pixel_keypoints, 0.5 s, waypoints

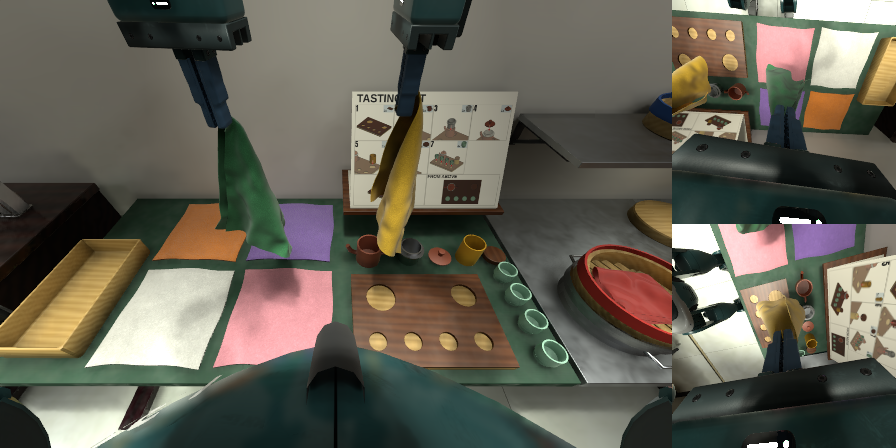R 94 -164 341, 0 70 72, 0 -72 70, 2. L -147 -135 308, 1 69 72, -98 -12 12, 3. Base. Head 0 46. Camera 611, 0 -70 -72

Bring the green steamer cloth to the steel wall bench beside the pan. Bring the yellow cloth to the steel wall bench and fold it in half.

R590144500569327495565316504 L335141500371336501392338499 B498424502 E501500
